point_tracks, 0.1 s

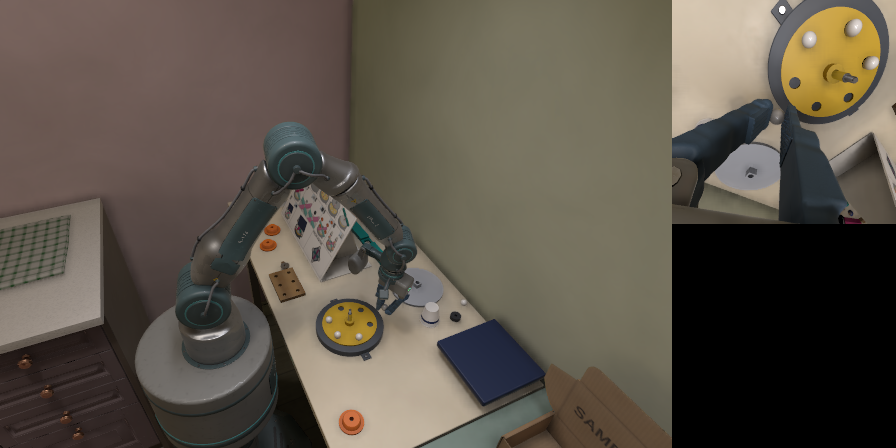R 133 233 1234, -10 73 67, -80 -47 39, 16. Base. Camera 1022, 0 -79 -61
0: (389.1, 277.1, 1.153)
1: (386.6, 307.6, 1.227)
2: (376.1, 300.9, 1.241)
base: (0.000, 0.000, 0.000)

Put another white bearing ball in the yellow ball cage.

0: (376.2, 285.2, 1.154)
1: (371.9, 313.8, 1.231)
2: (366.1, 309.9, 1.239)
